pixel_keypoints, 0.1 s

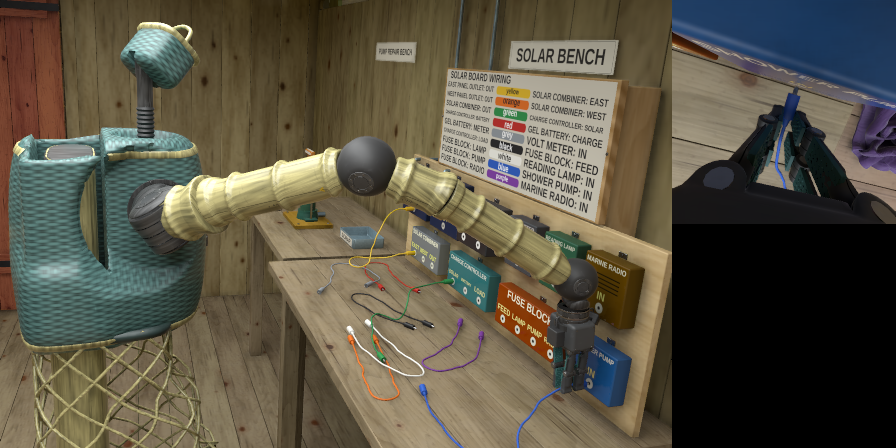R 494 333 1344, 5 96 29, 29 26 -92, 13. Base. Camera 726, 5 -97 -26

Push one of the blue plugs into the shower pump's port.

R735654502729728497735735507 B500500500
